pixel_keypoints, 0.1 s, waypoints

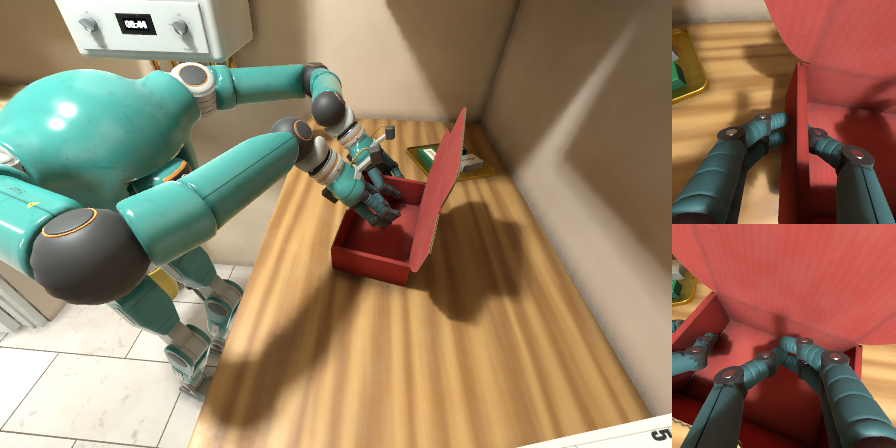R 102 -19 612, 74 48 47, 6 65 -76, 0, tips 0 -5 144, 12 3 146, -12 4 146. L 142 -83 737, 67 67 32, -29 63 -72, 8, tips 0 21 144, 12 -4 146, -12 -5 146. Base. Camera 492, 1 -75 -66

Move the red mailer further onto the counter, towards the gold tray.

R507434499551479500553489501t500502499i500501500m500498499 L531361504560431471563422490t500508500i500487500m500487500 B500500500
